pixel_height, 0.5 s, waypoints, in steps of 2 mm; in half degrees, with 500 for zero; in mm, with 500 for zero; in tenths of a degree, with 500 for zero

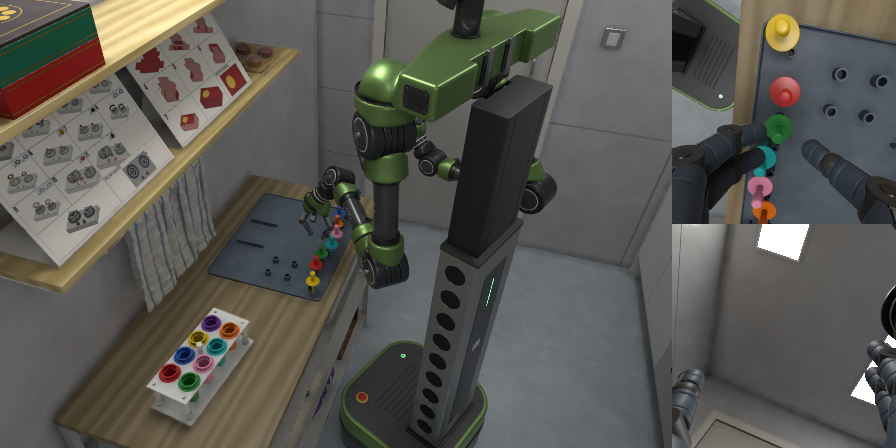R 244 771 1599, -14 -98 14, 73 -19 -66, 126, tips 0 -75 146, 12 74 147, -12 74 147. L -50 1165 1388, 0 100 0, -97 0 24, 28, tips 0 23 146, 12 -22 147, -12 -22 147. Base. Camera 2122, 1 63 78, 100 -1 0

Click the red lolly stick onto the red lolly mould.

R410093676500500500500t500500500i500500500m500500500 L316232478500500500499t500500500i500501499m500501499 B499505529
